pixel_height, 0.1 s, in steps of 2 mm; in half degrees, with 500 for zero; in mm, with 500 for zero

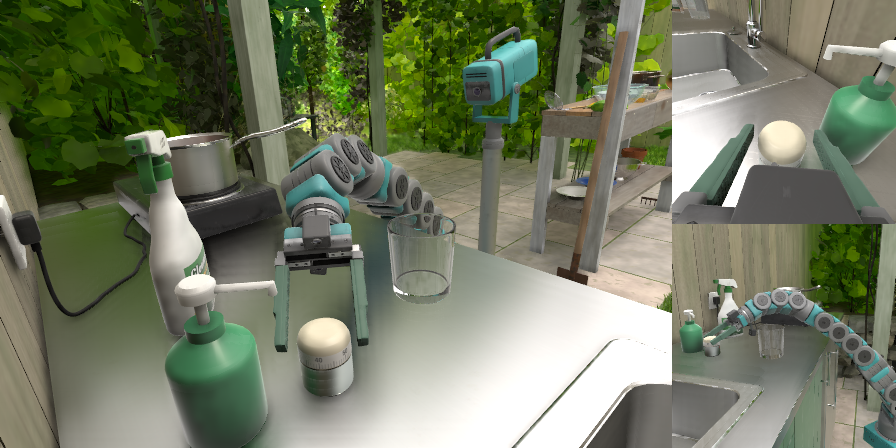R -36 253 341, 2 44 -90, -100 0 -2, 71. Camera 1222, -3 36 93, 100 8 0

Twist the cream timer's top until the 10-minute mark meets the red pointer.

R321334484500500500500
